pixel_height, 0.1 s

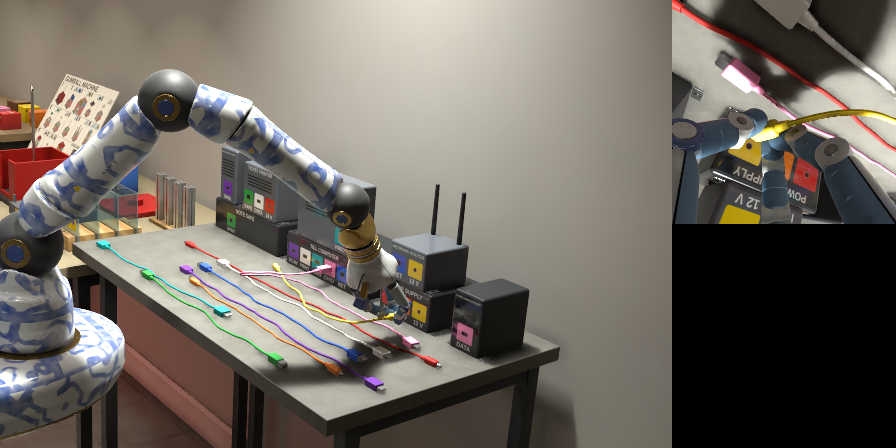R 130 606 1524, 35 87 34, -71 1 70, 11, tips 0 -23 145, -5 -1 143, -12 -4 149. Base. Camera 653, 2 28 96, 100 -6 0

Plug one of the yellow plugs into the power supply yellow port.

R394315040500498500529t500528484i471482466m548483455 B500500500
